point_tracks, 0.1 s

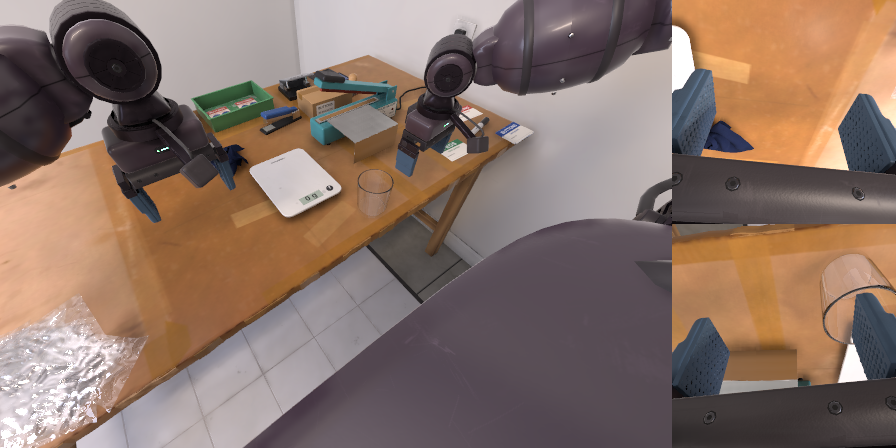R 175 -141 558, 0 58 82, -75 54 -38, 94. L -204 -46 378, 0 62 78, -81 46 -36, 94. Camera 503, 0 -62 -78
0: (438.3, 98.9, 0.460)
1: (436.9, 142.5, 0.580)
2: (402.1, 167.2, 0.536)
10: (140.5, 108.3, 0.284)
11: (145.3, 208.1, 0.358)
12: (227.7, 174.2, 0.399)

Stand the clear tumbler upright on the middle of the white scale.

0: (429.7, 103.4, 0.464)
1: (429.2, 146.4, 0.584)
2: (395.6, 171.3, 0.538)
10: (140.4, 108.5, 0.285)
11: (145.2, 208.2, 0.358)
12: (227.6, 174.3, 0.400)
